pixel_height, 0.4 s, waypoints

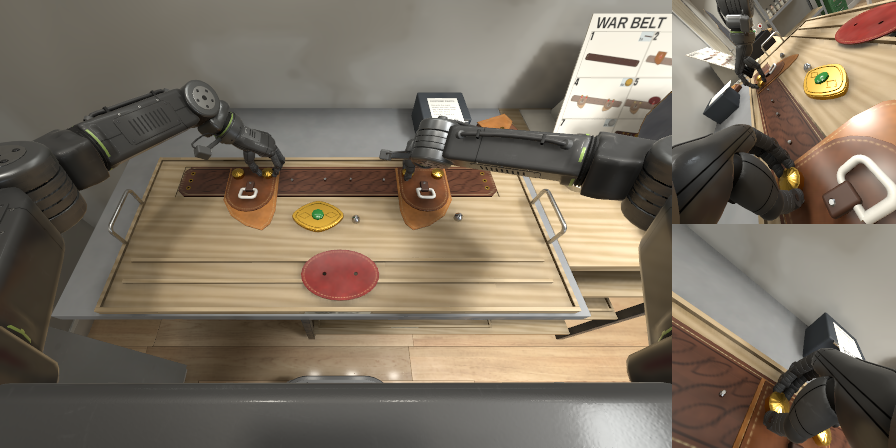R 169 521 467, -1 100 0, 18 0 98, 19, tips 15 24 104, 20 55 105, 6 56 105, -9 35 47, -18 36 43. L -161 521 468, 1 100 0, -100 1 -9, 20, tips 14 -23 104, 20 -56 105, 5 -56 105, -9 -35 47, -18 -35 43. Base. Head 0 58. Camera 552, 0 85 53, 100 0 0

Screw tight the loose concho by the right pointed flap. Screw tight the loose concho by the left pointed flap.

R408170033499523500501t500499500i500501500m500501500r500500500l500500500 L266170033501523500501t500501500i500499500m500499500r500501501l501501500 B500500500
